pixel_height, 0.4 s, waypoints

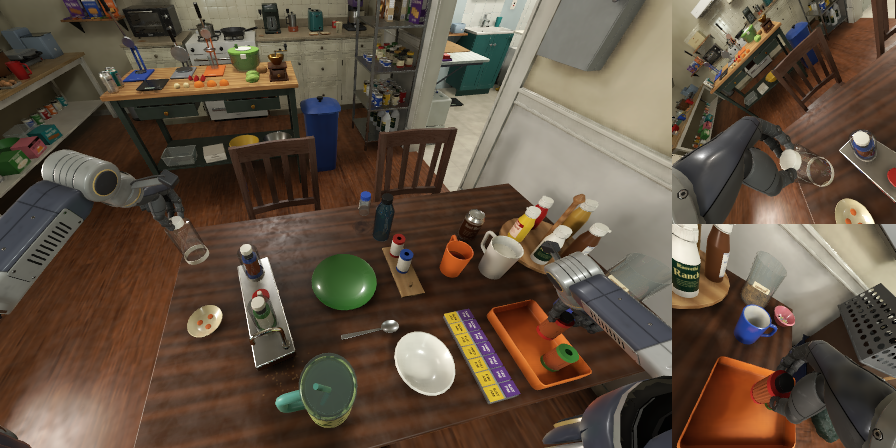R 570 630 289, 0 100 0, 100 0 -8, 34, tips 15 22 124, 24 71 126, 6 70 125, -10 43 56, -22 42 51. L -396 443 451, 0 100 0, 18 0 -98, 22, tips 15 -27 124, 27 -65 126, 5 -64 125, -10 -43 56, -22 -42 51. Base. Camera 778, 0 71 70, 100 0 0

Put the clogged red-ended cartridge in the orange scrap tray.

R553325105500500500485t506541483i496476493m499480492r500500500l501499500 L171219336500500500485t505459480i493522491m500520490r500500500l500500500 B500500500
